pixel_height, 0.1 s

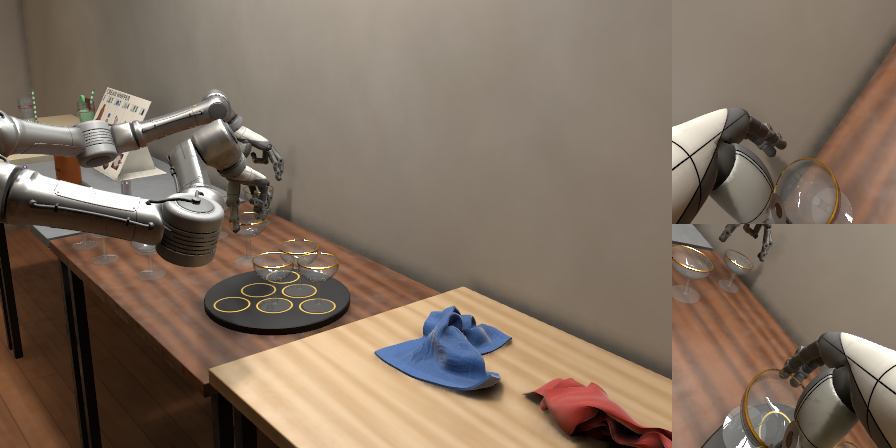R -201 539 1638, 1 100 1, 54 -1 84, 78, tips 11 4 134, 25 99 136, 6 98 135, -11 47 60. L -222 555 2084, 0 100 0, -98 0 -22, 101, tips 9 7 134, 26 -109 135, 7 -109 135, -11 -43 71. Base. Camera 696, 0 32 95, 100 0 0

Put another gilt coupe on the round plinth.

R253227154499500501485t499516500i499494500m500490499r500499500 L257175141500500500499t500500500i500500500m500500500r500500499 B500500500
